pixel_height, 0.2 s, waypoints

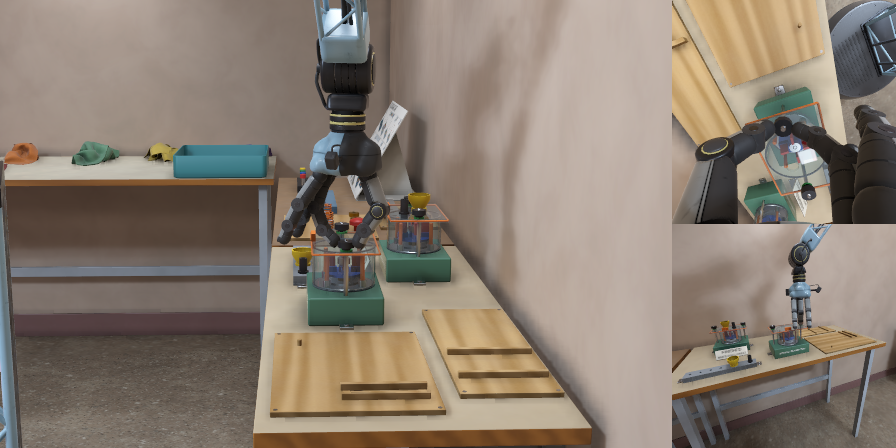R 18 337 1563, -1 100 -1, -95 -1 32, 21, tips 0 -24 176, 30 99 175, 0 20 177, -30 100 175. Camera 484, 0 20 98, 100 0 0

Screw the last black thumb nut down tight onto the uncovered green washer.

R345234147500494500501t500499500i500500500m500501500r500500500
